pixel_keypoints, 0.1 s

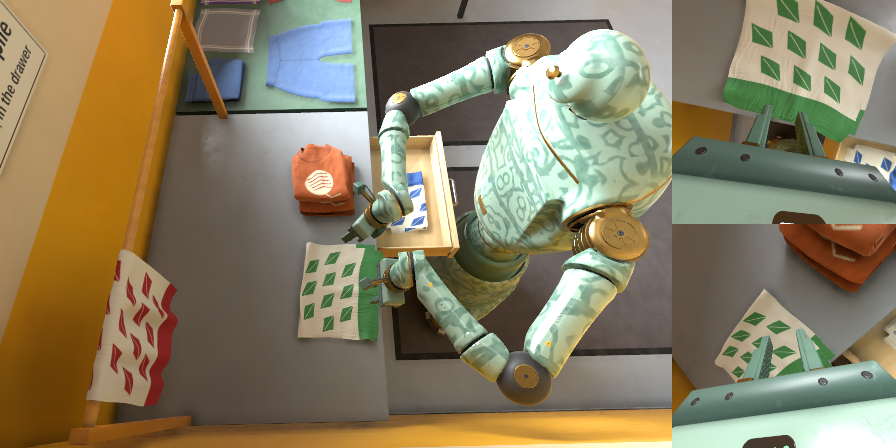R 40 27 1067, -47 37 80, 56 -57 60, 34. L 101 183 1021, -33 41 85, -3 -91 42, 33. Base. Camera 1896, -1 -41 -91

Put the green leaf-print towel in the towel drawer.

R532488499504525497515503501 L558571506537577505538606506 B500500500
